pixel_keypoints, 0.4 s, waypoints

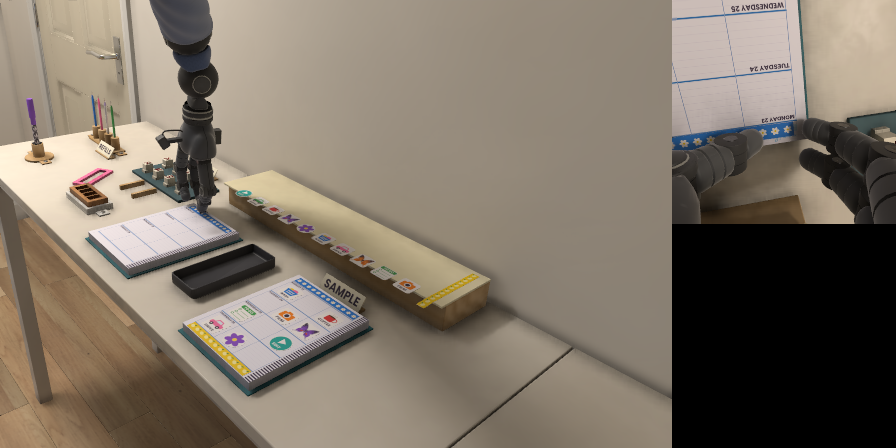R -300 -58 1299, -13 85 52, -52 -50 69, 33, tips 0 -30 176, 15 25 178, -15 26 178. Camera 530, 5 -89 -44

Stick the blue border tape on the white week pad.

R359376497361456505356447493t500513501i500489500m500488500
